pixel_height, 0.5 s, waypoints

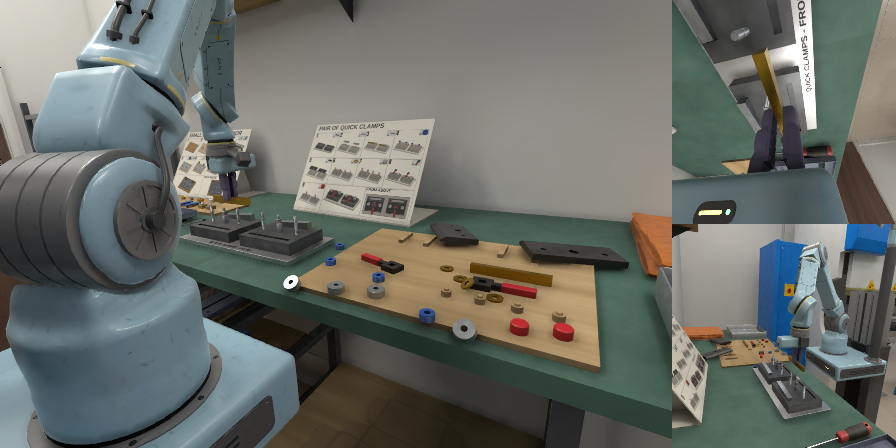R -257 145 797, 1 100 0, -56 0 -83, 8. Base. Camera 267, -2 28 96, 100 6 0

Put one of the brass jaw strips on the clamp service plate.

R209208084500500500492 B500500500
